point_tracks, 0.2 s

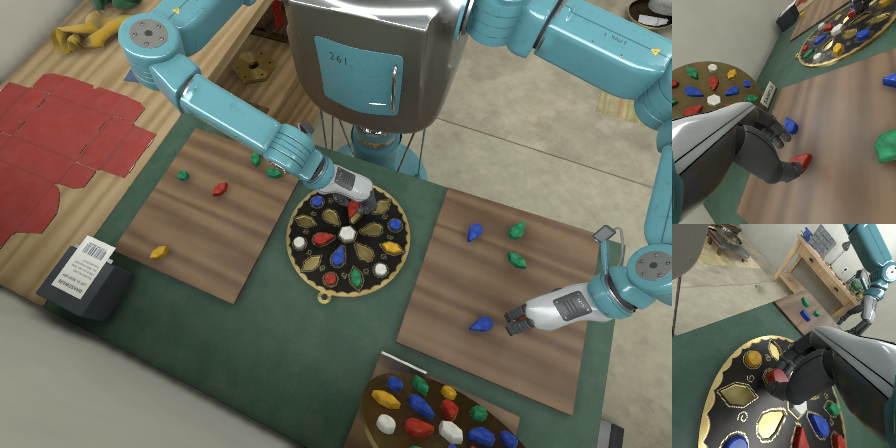R 40 -44 773, 7 38 92, 97 19 -16, 19, tips 15 28 124, 21 63 125, 4 62 125. L 344 165 642, 7 39 92, 94 -34 7, 35, tips 15 -21 124, 21 -72 125, 4 -72 125. Base. Camera 732, -7 -39 -92
0: (351.7, 174.7, 0.662)
1: (344.6, 200.9, 0.776)
2: (362.2, 204.2, 0.770)
3: (0.015, 0.028, 0.124)
4: (0.021, 0.063, 0.125)
5: (0.004, 0.062, 0.125)
10: (559.9, 302.5, 0.532)
11: (539.6, 309.3, 0.644)
12: (511.9, 320.3, 0.640)
13: (0.015, -0.021, 0.124)
14: (0.021, -0.072, 0.125)
15: (0.004, -0.072, 0.125)
base: (0.000, 0.000, 0.000)

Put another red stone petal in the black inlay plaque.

0: (354.1, 177.0, 0.668)
1: (350.0, 203.6, 0.781)
2: (360.7, 205.8, 0.777)
3: (0.015, 0.038, 0.121)
4: (0.021, 0.057, 0.123)
5: (0.004, 0.059, 0.125)
10: (564.1, 304.4, 0.531)
11: (544.0, 311.5, 0.643)
12: (515.6, 321.6, 0.640)
